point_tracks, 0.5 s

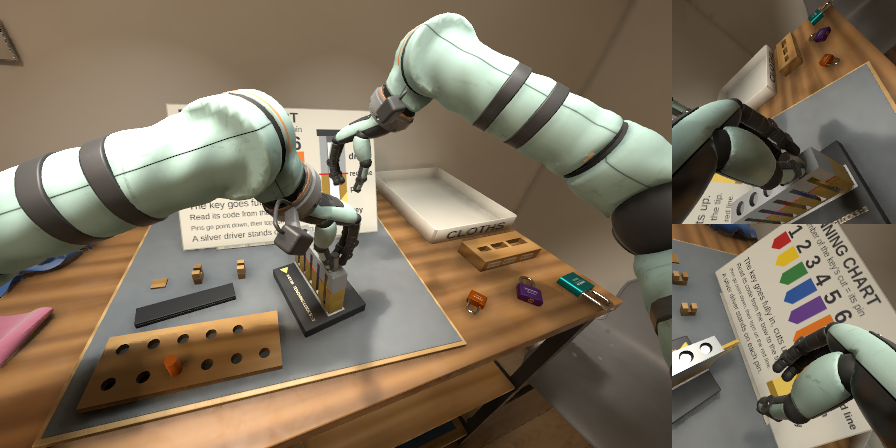R 20 -70 434, -7 87 49, -74 -37 56, 27, tips 12 20 105, 18 59 105, 4 60 106. L -2 49 360, -4 81 59, -78 35 -53, 6, tips 13 -30 105, 18 -49 106, 2 -49 106. Base. Head -16 17. Camera 374, 9 -82 -57
0: (354.7, 102.0, 0.376)
1: (357.9, 185.0, 0.421)
2: (336.2, 177.0, 0.447)
3: (0.012, 0.020, 0.105)
4: (0.018, 0.059, 0.105)
5: (0.004, 0.060, 0.106)
10: (337.9, 180.1, 0.289)
11: (326.4, 262.4, 0.353)
12: (341.1, 254.5, 0.367)
13: (0.013, -0.030, 0.105)
14: (0.018, -0.049, 0.106)
15: (0.002, -0.049, 0.106)
base: (0.000, 0.000, 0.000)
head: (-0.274, 0.290)

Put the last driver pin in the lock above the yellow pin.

0: (354.8, 102.0, 0.376)
1: (358.1, 185.0, 0.421)
2: (336.2, 176.9, 0.447)
3: (0.012, 0.019, 0.105)
5: (0.004, 0.060, 0.105)
10: (337.5, 185.2, 0.293)
11: (328.2, 264.6, 0.359)
12: (339.4, 258.5, 0.369)
13: (0.012, -0.036, 0.103)
14: (0.018, -0.047, 0.105)
15: (0.002, -0.045, 0.104)
